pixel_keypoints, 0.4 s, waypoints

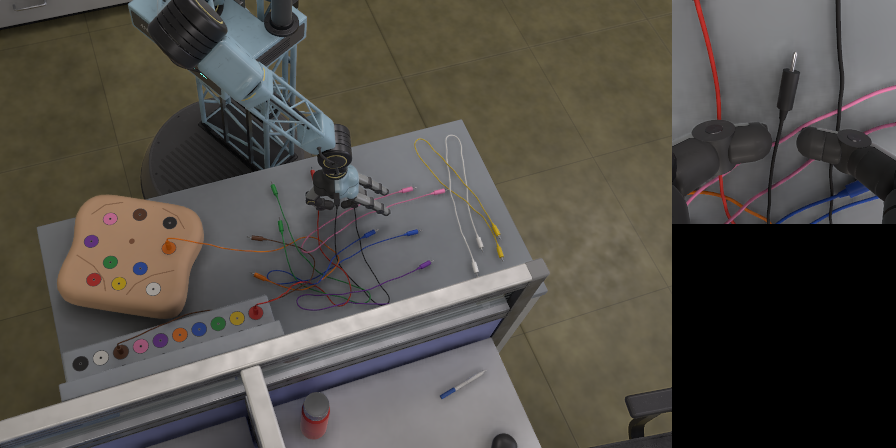R 4 -46 2060, 3 47 88, 100 -5 -1, 16, tips 0 -21 158, 30 125 157, 0 19 160, -30 124 157. Base. Camera 1811, 6 -48 -88

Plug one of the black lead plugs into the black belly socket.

R500434515495469514507471513t500499500i500500500m500500500r500500500 B500500500
